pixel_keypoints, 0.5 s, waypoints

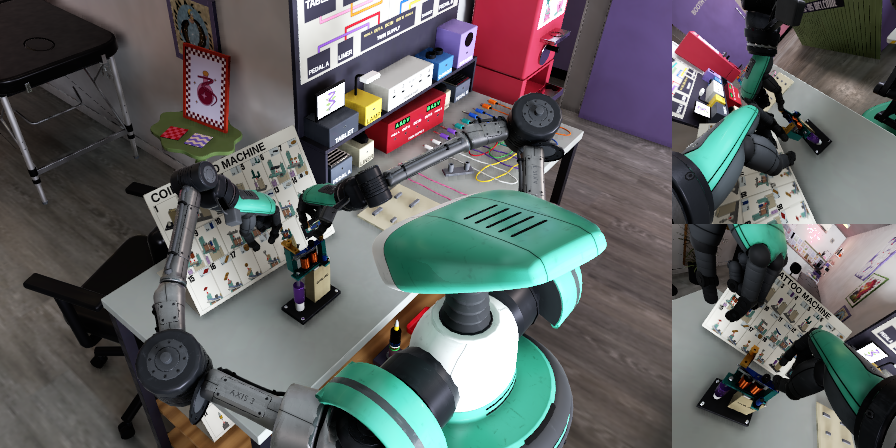R -53 9 1292, -19 68 71, -73 -58 36, 8, tips 15 30 124, 15 63 125, 6 43 74, -10 40 66, -21 39 59. L -144 35 1202, 3 75 67, -82 39 -41, 9, tips 15 -30 124, 15 -64 126, 7 -44 74, -10 -40 66, -21 -39 59. Base. Camera 1950, 0 -76 -65

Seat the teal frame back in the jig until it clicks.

R479451496476515500465501501t500498500i500502500m500500501r500500501l500500501 L420455500422528501433521499t500500500i500500500m500500500r500500500l500500500 B500500500
